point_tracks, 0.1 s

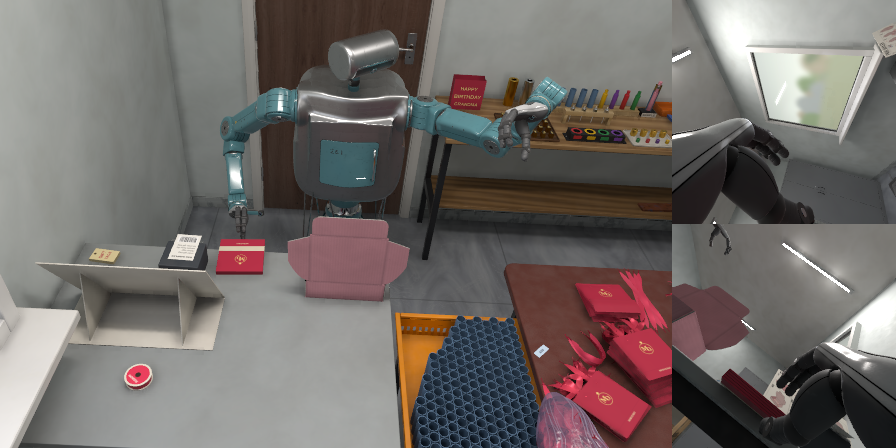R -315 30 1878, 13 84 -52, 9 -53 -84, 41, tips 15 19 125, 21 75 126, 4 75 125. L 419 -176 1305, -17 94 -30, 74 32 60, 65, tips 15 -7 124, 21 -87 126, 4 -87 126. Base. Camera 2041, 5 -76 -64
0: (239.9, 202.6, 1.941)
1: (241.9, 236.6, 1.904)
2: (240.9, 227.2, 1.852)
3: (0.015, 0.019, 0.125)
4: (0.021, 0.075, 0.126)
5: (0.004, 0.075, 0.125)
10: (517.8, 102.8, 1.341)
11: (523.9, 154.9, 1.330)
12: (504.2, 140.4, 1.280)
13: (0.015, -0.007, 0.124)
14: (0.021, -0.087, 0.126)
15: (0.004, -0.087, 0.126)
base: (0.000, 0.000, 0.000)

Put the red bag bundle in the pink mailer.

0: (239.7, 203.1, 1.939)
1: (241.7, 237.4, 1.903)
2: (240.8, 228.0, 1.851)
3: (0.016, 0.019, 0.125)
5: (0.004, 0.074, 0.125)
10: (517.8, 102.7, 1.341)
11: (523.9, 154.8, 1.330)
12: (504.2, 140.3, 1.280)
